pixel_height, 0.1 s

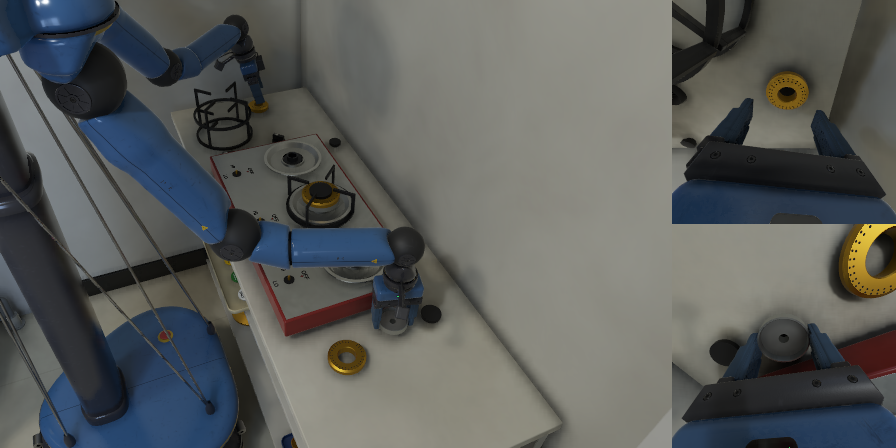R 157 981 754, 0 100 0, -99 0 -15, 65. L -216 945 1625, 25 97 4, -15 0 99, 82. Base. Camera 1007, 2 68 73, 100 -4 0

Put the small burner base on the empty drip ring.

R394307061500500500490 L258091062 B500500500
